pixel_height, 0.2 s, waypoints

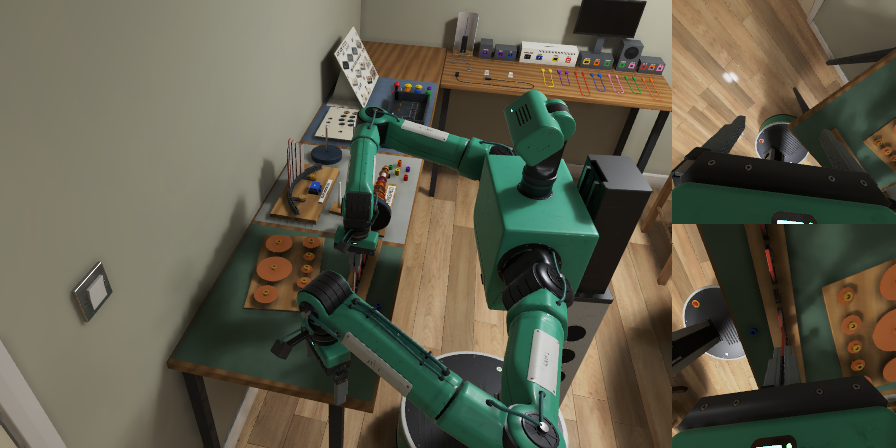R 60 977 1045, -1 100 0, -97 -1 26, 3. L -14 832 593, 0 100 0, -46 0 89, 110. Base. Camera 1116, 0 62 78, 100 -1 0

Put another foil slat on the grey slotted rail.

R354265142500500500498 L324372284500500500500 B500500500
